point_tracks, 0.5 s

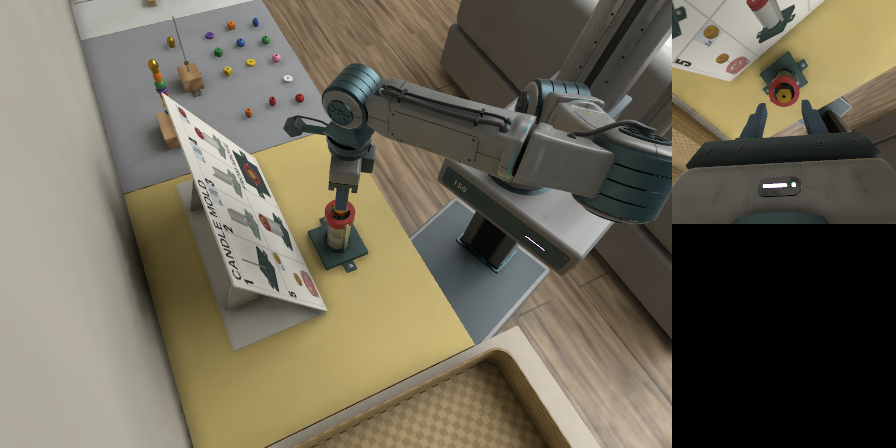R 12 -60 830, -6 52 85, 10 -85 53, 50. Camera 873, 4 -52 -85
0: (346.7, 145.4, 0.728)
1: (339.8, 205.7, 0.812)
2: (343.3, 174.5, 0.849)

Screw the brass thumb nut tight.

0: (387.8, 118.7, 0.713)
1: (375.6, 184.3, 0.794)
2: (351.8, 156.3, 0.818)
